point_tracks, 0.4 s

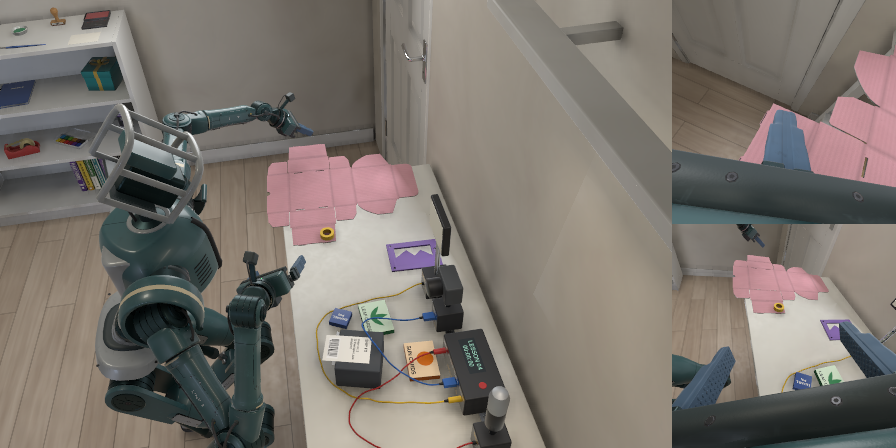R -132 104 1432, 21 -34 92, 89 -32 -32, 110. L -97 -327 2218, 74 25 63, 36 64 -68, 0. Base. Camera 1342, -7 -73 -68
0: (260.6, 290.9, 1.322)
1: (253.5, 276.5, 1.453)
2: (302.2, 259.5, 1.411)
10: (281.0, 119.2, 2.142)
11: (308.8, 132.5, 2.211)
12: (306.9, 129.5, 2.224)
base: (0.000, 0.000, 0.000)

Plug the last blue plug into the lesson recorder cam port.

0: (260.7, 291.0, 1.321)
1: (253.5, 276.6, 1.453)
2: (302.2, 259.6, 1.411)
10: (281.0, 119.2, 2.142)
11: (308.8, 132.5, 2.210)
12: (306.9, 129.5, 2.224)
base: (0.000, 0.033, 0.000)
